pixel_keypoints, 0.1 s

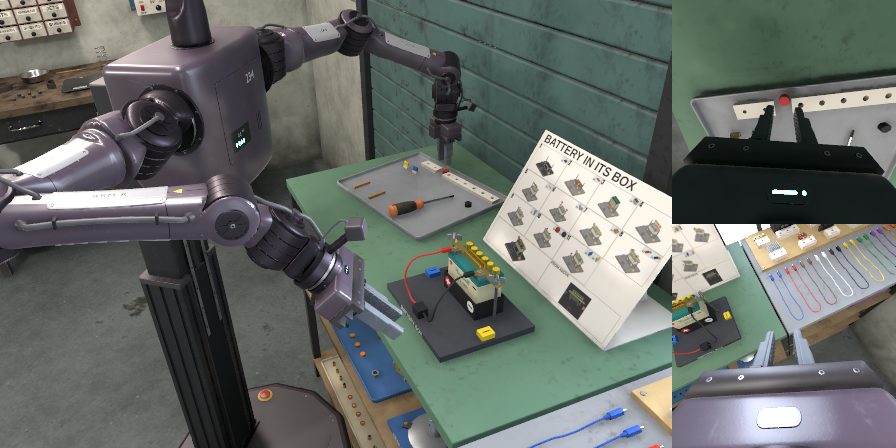R 79 138 808, 76 57 31, -5 53 -85, 26. L 324 -196 1711, 8 85 52, 33 47 -82, 29. Base. Camera 814, -8 -85 -52

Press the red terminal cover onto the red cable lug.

R490575500 L607346501609404508605401494 B500500500
